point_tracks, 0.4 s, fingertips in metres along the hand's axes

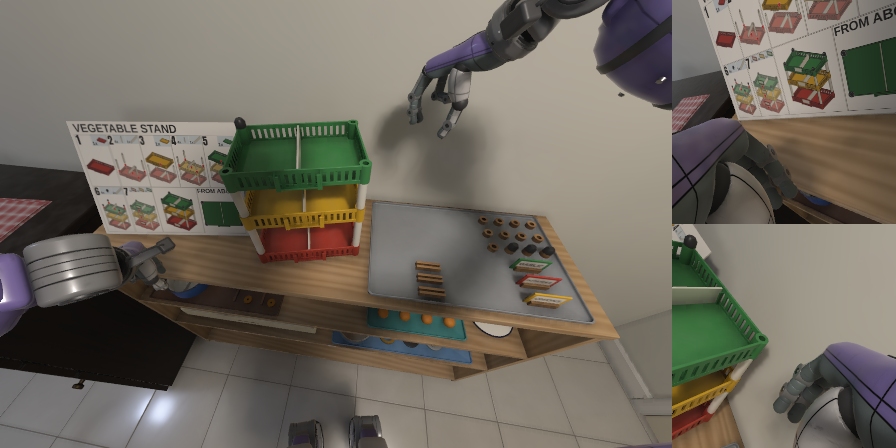R 170 -183 410, -2 63 77, -53 -66 53, 46, tips 15 16 124, 24 77 125, 7 77 125, -10 40 66. L -368 112 471, 0 64 77, 69 55 -46, 26, tips 15 -26 124, 23 -68 125, 6 -67 126, -10 -40 66. Base. Head -4 50. Camera 529, 0 -64 -76
0: (457.5, 38.0, 0.317)
1: (443.0, 129.9, 0.392)
2: (415.6, 114.4, 0.427)
3 thumb: (0.015, 0.016, 0.124)
4 index: (0.024, 0.077, 0.125)
5 middle: (0.007, 0.077, 0.125)
6 ring: (-0.010, 0.040, 0.066)
10: (115.6, 243.9, 0.379)
11: (162.1, 284.4, 0.460)
12: (154.6, 269.7, 0.481)
13 thumb: (0.015, -0.026, 0.124)
14 index: (0.023, -0.068, 0.125)
15 middle: (0.006, -0.067, 0.126)
16 ring: (-0.010, -0.040, 0.066)
base: (0.000, 0.000, 0.000)
head: (-0.073, 0.870)

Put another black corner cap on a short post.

0: (537.8, 41.2, 0.305)
1: (508.2, 135.1, 0.380)
2: (472.8, 119.7, 0.414)
5 middle: (0.007, 0.077, 0.126)
6 ring: (-0.010, 0.041, 0.065)
10: (115.6, 243.8, 0.379)
11: (162.0, 284.4, 0.460)
12: (154.6, 269.7, 0.481)
16 ring: (-0.009, -0.040, 0.066)
head: (-0.071, 0.870)
